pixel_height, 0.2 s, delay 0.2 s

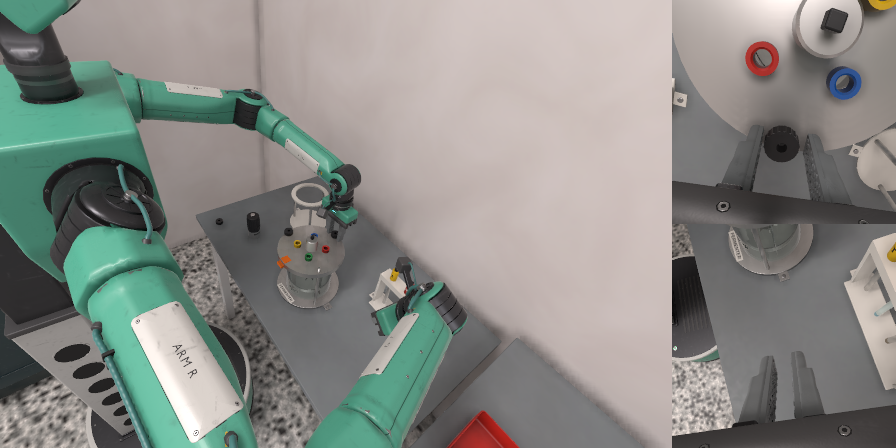R 174 622 388, -24 86 44, 88 0 48, 13. L 80 703 728, -1 100 0, -69 -1 73, 36. Base. Camera 895, 8 67 74, 99 -12 0

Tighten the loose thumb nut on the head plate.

R379315274 L334233192501393499500 B500500500
